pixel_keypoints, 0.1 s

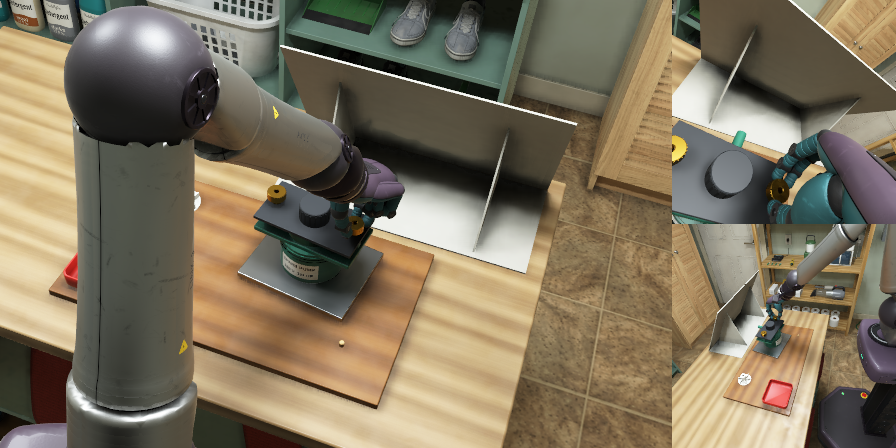R 25 -3 1111, -6 68 73, 62 -55 56, 18, tips 15 30 124, 24 63 125, 6 63 125, -10 43 56, -22 42 51. Base. Camera 1836, 6 -68 -73

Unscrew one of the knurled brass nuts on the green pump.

R525399499514505503521488497t500514496i499492498m500493497r500500500l500500500 B500500500
